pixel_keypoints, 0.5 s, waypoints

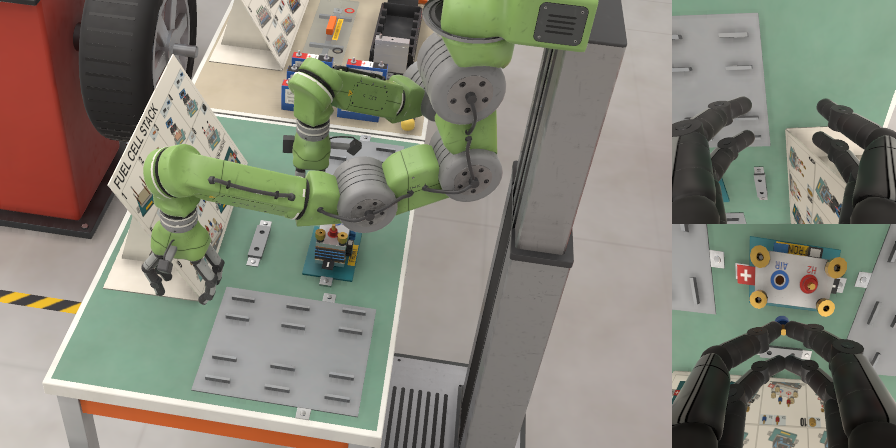R -52 -56 1774, -7 74 67, -1 67 -74, 1, tips 19 -9 146, 18 8 147, -18 6 145, -18 -5 146. L -259 106 1589, -5 74 67, -98 -18 12, 60, tips 18 38 147, 18 -38 146, -18 -38 146, -18 38 147. Base. Camera 1296, 5 -74 -67

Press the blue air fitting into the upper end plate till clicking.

R491381503488451502488459505t500509496i500484492m500489495r500511495 L345514500325584500372598500t500500500i500499500m500500500r500501500
